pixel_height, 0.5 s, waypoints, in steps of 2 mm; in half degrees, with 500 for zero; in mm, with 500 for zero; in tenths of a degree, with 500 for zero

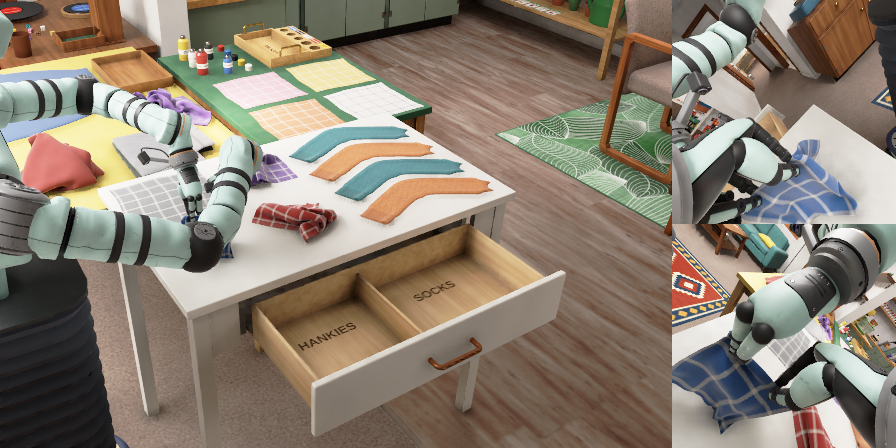R -247 891 1410, 0 100 -1, -54 1 84, 0, tips 13 30 105, 14 42 105, 5 38 52. L -304 890 1372, 0 100 0, -54 0 84, 0, tips 13 -31 105, 15 -42 105, 5 -38 53. Base. Camera 1853, 1 55 84, 100 -2 0

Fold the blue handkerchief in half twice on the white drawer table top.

R219204485500501500501t502518493i504482491m500500500 L191212486500501500500t502481492i503519491m500500500 B500500500
